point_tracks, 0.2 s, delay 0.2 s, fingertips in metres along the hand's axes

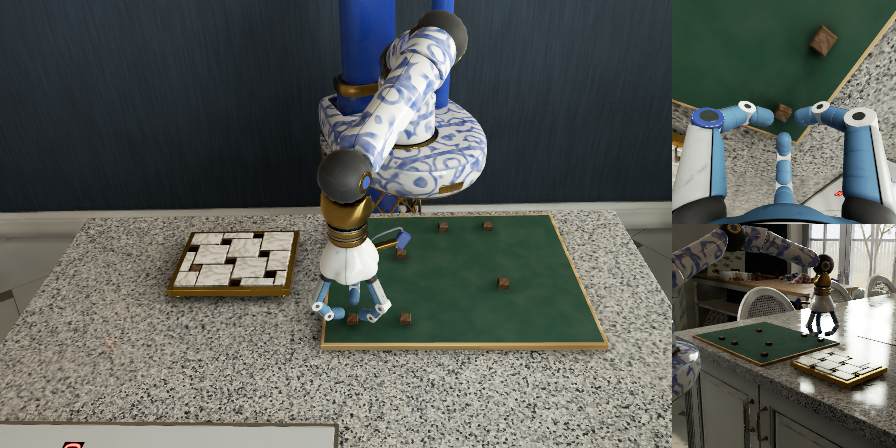R 26 142 957, 6 82 56, -13 57 -81, 26, tips 0 -21 132, 18 10 133, -18 10 133. Base. Camera 694, -5 -82 -56
0: (347.9, 251.7, 0.890)
1: (352.9, 301.7, 0.976)
2: (349.8, 321.5, 0.939)
3 thumb: (0.000, -0.021, 0.132)
4 index: (0.018, 0.010, 0.133)
5 middle: (-0.018, 0.010, 0.133)
base: (0.000, 0.000, 0.000)

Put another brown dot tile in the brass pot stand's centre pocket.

0: (347.5, 253.8, 0.893)
1: (352.5, 303.9, 0.978)
2: (349.6, 323.4, 0.941)
4 index: (0.018, 0.010, 0.132)
5 middle: (-0.018, 0.011, 0.132)
